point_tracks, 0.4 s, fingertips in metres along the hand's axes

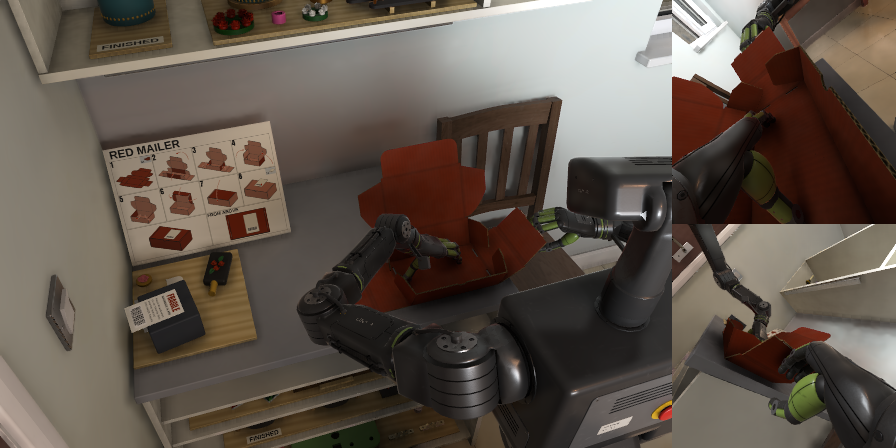R 499 45 1379, -74 47 49, -67 -57 -46, 38, tips 15 20 124, 21 73 125, 3 72 125, -13 74 122, -27 76 109. L 233 127 1377, 4 73 69, -89 33 -30, 96, tips 15 37 106, 22 -130 107, 4 -130 108, -13 -131 104, -31 -125 83. Base. Camera 1794, -3 -75 -66
0: (580.7, 218.4, 1.320)
1: (540.6, 247.4, 1.393)
2: (528.9, 234.5, 1.366)
3 thumb: (0.015, 0.020, 0.124)
4 index: (0.021, 0.073, 0.125)
5 middle: (0.003, 0.072, 0.125)
6 ring: (-0.013, 0.074, 0.122)
7 little: (-0.027, 0.076, 0.109)
10: (432.5, 239.8, 1.295)
11: (408.6, 282.3, 1.360)
12: (447.9, 265.6, 1.395)
13 thumb: (0.015, 0.037, 0.106)
14 index: (0.022, -0.130, 0.107)
15 middle: (0.004, -0.130, 0.108)
16 ring: (-0.013, -0.131, 0.104)
17 little: (-0.031, -0.125, 0.083)
base: (0.000, 0.000, 0.000)

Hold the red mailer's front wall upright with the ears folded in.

0: (569.7, 207.8, 1.296)
1: (530.7, 239.8, 1.365)
2: (518.3, 227.3, 1.337)
5 middle: (0.004, 0.074, 0.125)
6 ring: (-0.013, 0.074, 0.121)
10: (433.0, 243.4, 1.301)
11: (408.2, 285.8, 1.363)
12: (447.3, 270.1, 1.400)
13 thumb: (0.016, 0.033, 0.109)
14 index: (0.021, -0.129, 0.108)
15 middle: (0.006, -0.121, 0.113)
17 little: (-0.030, -0.125, 0.084)
